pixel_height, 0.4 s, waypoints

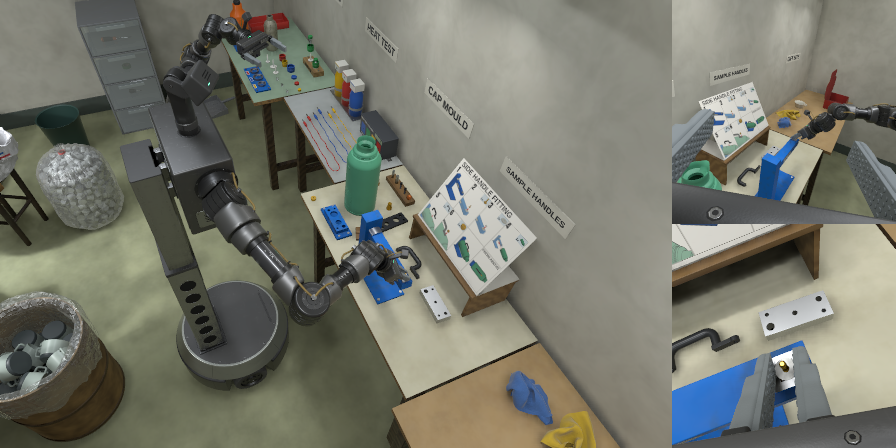R 276 1269 864, 66 74 15, 22 -1 -97, 16. L -205 795 1458, 74 8 -66, -67 9 -74, 110. Base. Camera 1505, 2 76 65, 100 -3 0

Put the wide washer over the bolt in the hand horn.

R404274235500500500516 L270055710 B500500500
